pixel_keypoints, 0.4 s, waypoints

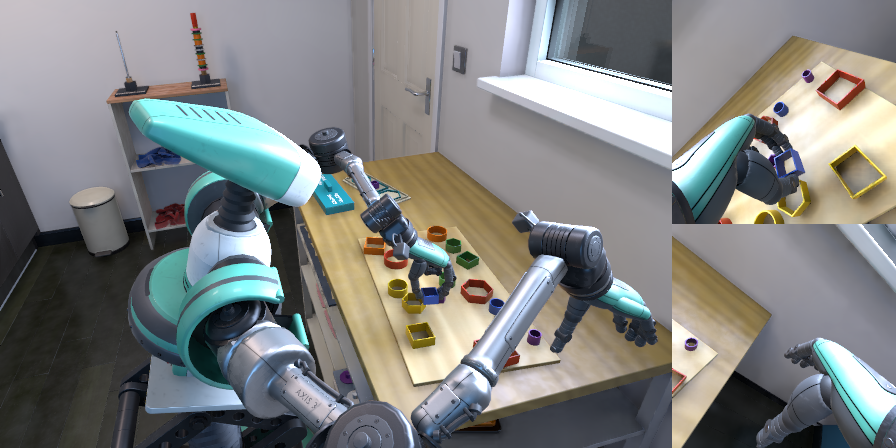R 383 169 679, 5 86 50, 97 -16 19, 96, tips 15 -12 123, 21 106 124, 4 106 125, -13 107 122, -28 104 102. L 202 148 977, 5 87 49, -99 9 -6, 30, tips 14 -24 124, 24 -68 125, 6 -70 125, -10 -41 64, -22 -39 58. Base. Camera 696, -5 -87 -50

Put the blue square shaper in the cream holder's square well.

R774570501719680500786654501 L582494590573562586588560585t502497500i500501500m500500500r500500500l500500500 B500500500
